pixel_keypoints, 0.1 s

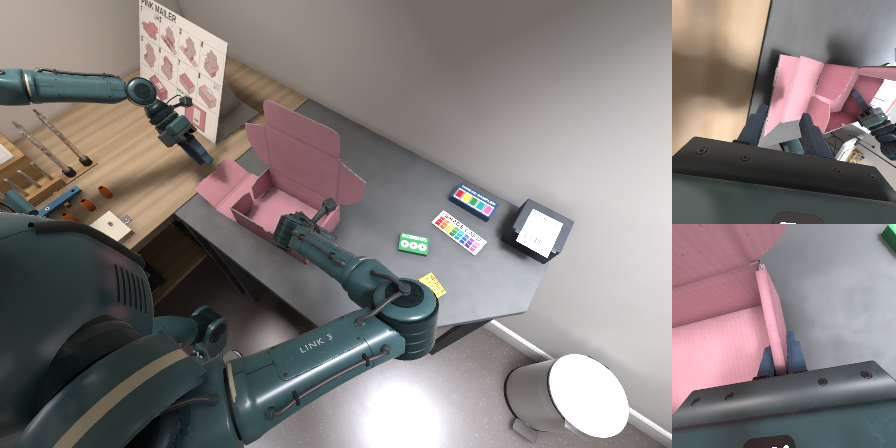R -31 29 846, 28 6 96, 83 48 -27, 10. L -366 -178 893, 50 67 55, 69 8 -72, 46. Base. Camera 1594, 0 -50 -87

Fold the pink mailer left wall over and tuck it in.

R470520523485517518491523520 L341361525379412524369414522 B500500500
